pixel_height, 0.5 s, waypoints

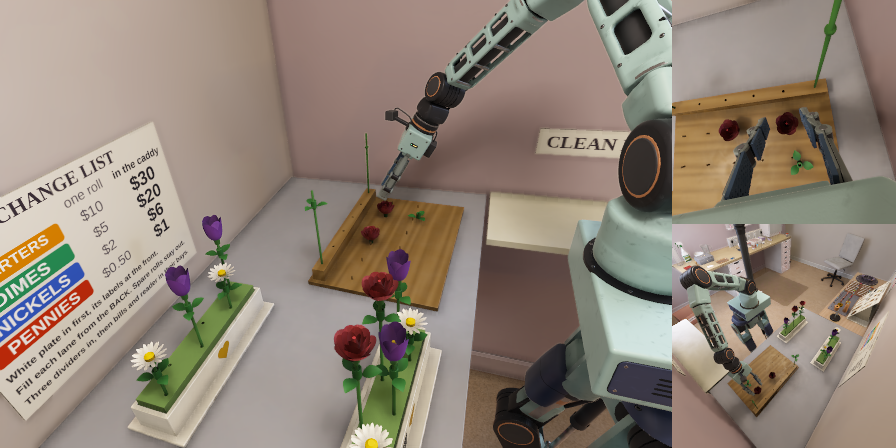R 93 510 953, -46 88 11, 25 1 97, 56. Base. Camera 615, -4 54 84, 100 8 0

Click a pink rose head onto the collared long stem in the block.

R386203050501499500500 B500500500
